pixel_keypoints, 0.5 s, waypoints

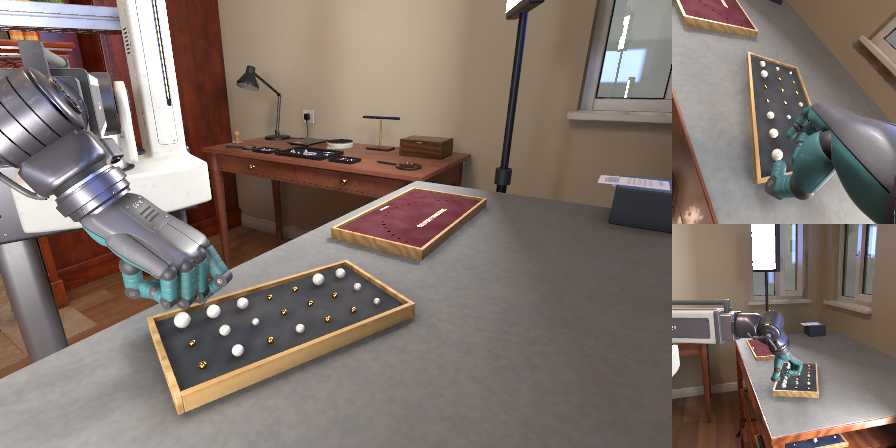R -178 90 458, -8 89 45, 99 10 -3, 17, tips 16 22 105, 17 74 105, 6 36 87, -8 32 78, -19 32 71. Camera 282, -2 -94 -34

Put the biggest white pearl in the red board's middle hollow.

R334495509332632507358637508t501505499i501494500m500500500r500499499l500500500
